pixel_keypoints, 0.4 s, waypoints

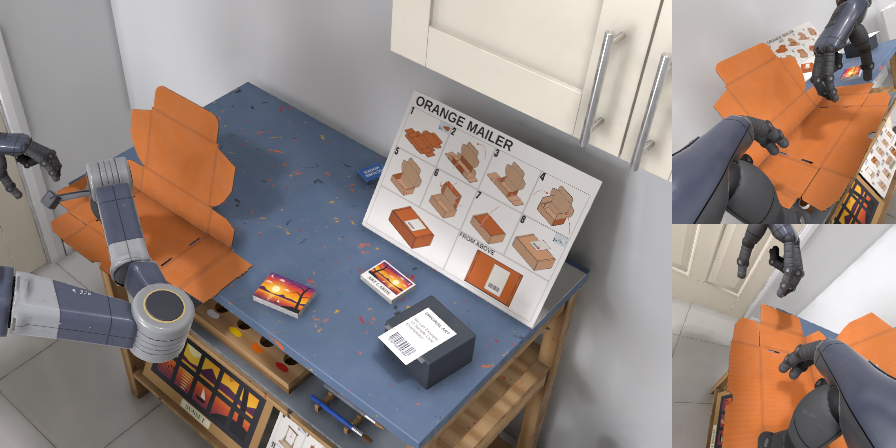R -439 1 1704, -1 71 71, -38 -66 65, 70, tips 15 6 124, 24 90 125, 6 91 125, -10 40 67, -22 39 59. L -610 -83 1804, 43 78 47, -90 42 12, 74, tips 15 -2 124, 24 -91 125, 6 -91 125, -10 -40 66, -21 -39 59. Base. Camera 2039, 0 -74 -68

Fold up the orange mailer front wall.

R299411531316495534302467521t500512500i500487500m500485500r500500500l500500500 L175430474210501482235473473t501484500i499510500m500510500r500500498l500500500 B500500500
